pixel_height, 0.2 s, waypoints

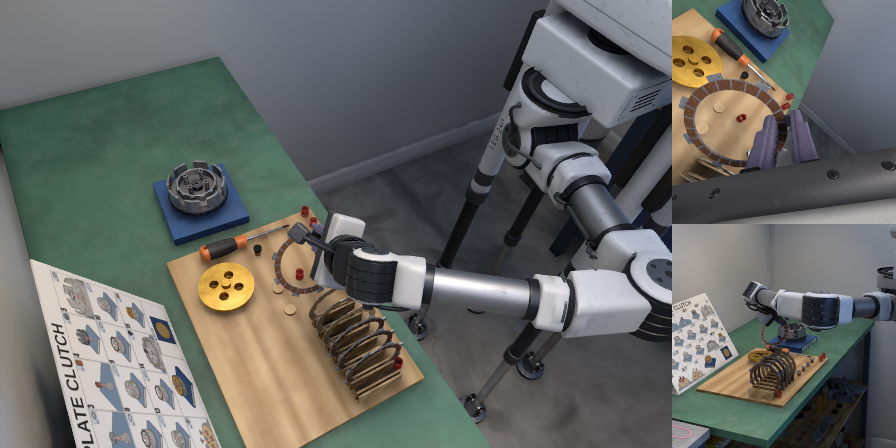R 16 710 538, -32 60 74, 24 -70 67, 16. Base. Camera 933, 5 78 62, 100 -7 0

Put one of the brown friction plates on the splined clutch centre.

R297220208488503496485 B500500500
